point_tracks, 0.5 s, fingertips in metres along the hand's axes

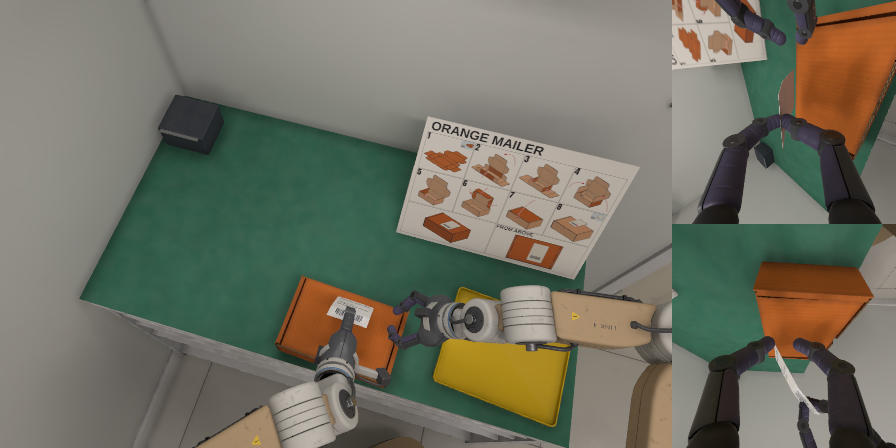R 117 186 961, -51 16 85, -33 87 -36, 21, tips 0 -19 146, 0 18 147. L 20 176 904, 14 -36 92, -23 89 39, 0, tips 0 3 144, 0 -7 145. Base. Camera 1896, 0 -41 -91
0: (437.6, 319.6, 0.859)
1: (398.4, 309.3, 0.968)
2: (392.3, 329.0, 0.954)
3 thumb: (0.000, -0.019, 0.146)
4 index: (0.000, 0.018, 0.147)
10: (337.2, 360.1, 0.793)
11: (344.7, 324.0, 0.908)
12: (347.3, 315.0, 0.900)
13 thumb: (0.000, 0.003, 0.144)
14 index: (0.000, -0.007, 0.145)
base: (0.000, 0.000, 0.000)

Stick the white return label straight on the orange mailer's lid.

0: (438.0, 319.9, 0.859)
1: (398.8, 309.3, 0.968)
2: (392.6, 329.4, 0.953)
3 thumb: (0.000, -0.019, 0.147)
4 index: (0.000, 0.019, 0.147)
10: (337.9, 361.2, 0.806)
11: (344.9, 325.4, 0.921)
12: (347.5, 316.5, 0.913)
13 thumb: (0.000, -0.023, 0.126)
14 index: (0.000, 0.034, 0.112)
base: (0.000, 0.000, -0.001)
